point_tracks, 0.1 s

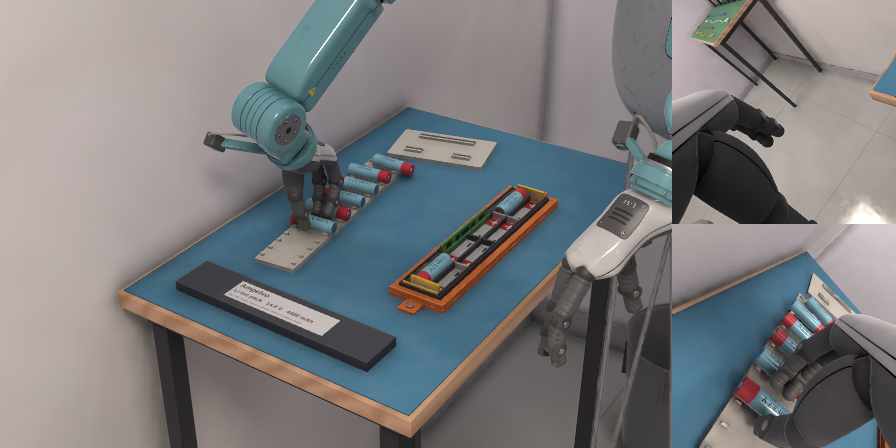R -32 -15 1424, 5 85 53, 50 -48 72, 26, tips 15 26 124, 21 68 126, 4 67 126. L 248 97 1009, 3 86 51, 80 -32 50, 96, tips 15 12 123, 21 -106 124, 4 -106 125. Base. Camera 736, -3 -86 -51
0: (306.5, 133.6, 1.361)
1: (302.9, 220.4, 1.407)
2: (320.5, 204.4, 1.441)
3: (0.015, 0.026, 0.124)
4: (0.021, 0.068, 0.126)
5: (0.004, 0.067, 0.126)
10: (604.7, 215.7, 0.948)
11: (632.0, 301.6, 1.038)
12: (550.5, 346.5, 0.980)
13: (0.015, 0.012, 0.123)
14: (0.021, -0.106, 0.124)
15: (0.004, -0.106, 0.125)
base: (0.000, 0.000, 0.000)

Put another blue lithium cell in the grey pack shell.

0: (306.7, 136.4, 1.363)
1: (303.0, 223.0, 1.409)
2: (320.6, 206.9, 1.443)
3: (0.015, 0.026, 0.125)
10: (604.7, 215.6, 0.948)
11: (632.0, 301.6, 1.038)
12: (550.5, 346.4, 0.980)
